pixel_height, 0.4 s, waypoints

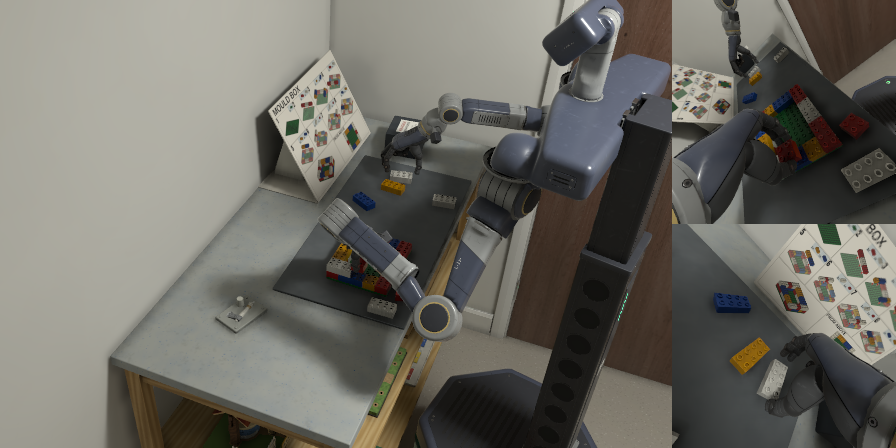R 229 1219 1825, 0 100 0, -98 0 18, 71, tips 15 4 124, 24 90 125, 6 90 125, -10 40 66, -22 39 60. L 92 1187 1367, 0 100 0, -40 0 -92, 26, tips 15 -26 124, 24 -67 125, 7 -68 125, -11 -43 56, -22 -42 51. Base. Camera 1269, 2 62 79, 100 -3 0

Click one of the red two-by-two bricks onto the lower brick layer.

R401168050500500500501t500500500i500500500m500500500r500500500l500500500 L359262078500499500485t502476492i498513496m499512496r500500500l501501501 B500500500
